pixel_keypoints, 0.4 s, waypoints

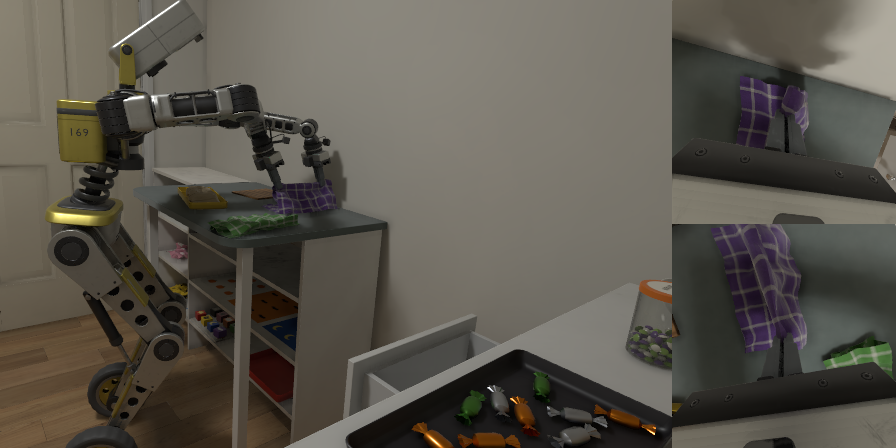R -200 -133 1576, 29 85 44, 65 16 -75, 3. L -56 -156 1725, 20 91 37, 65 16 -74, 2. Base. Camera 1142, 7 -97 -23

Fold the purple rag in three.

R431394486442442488446443482 L481393482492440479487439484 B500500523
